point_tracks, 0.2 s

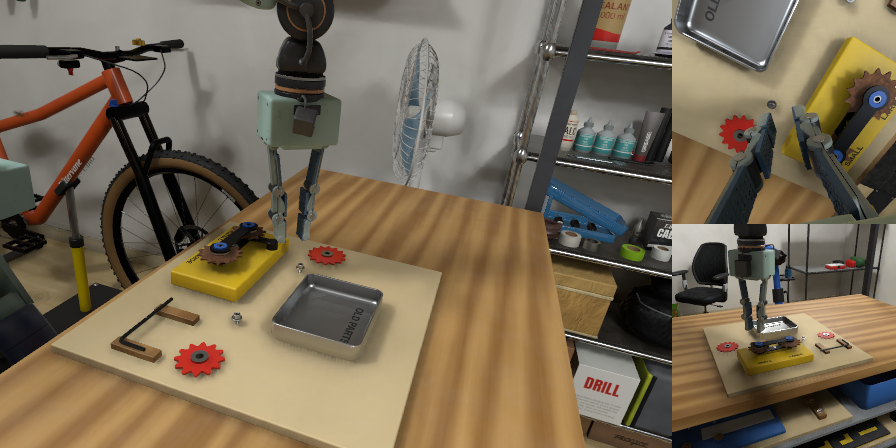R -63 2 677, -9 91 41, -91 9 -41, 22. Base. Camera 372, 10 -91 -41
0: (295.7, 141.5, 0.628)
1: (304.9, 222.7, 0.685)
2: (276.6, 225.5, 0.668)
base: (0.000, 0.000, 0.000)

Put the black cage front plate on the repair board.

0: (271.1, 131.1, 0.623)
1: (286.9, 215.8, 0.676)
2: (248.2, 214.1, 0.668)
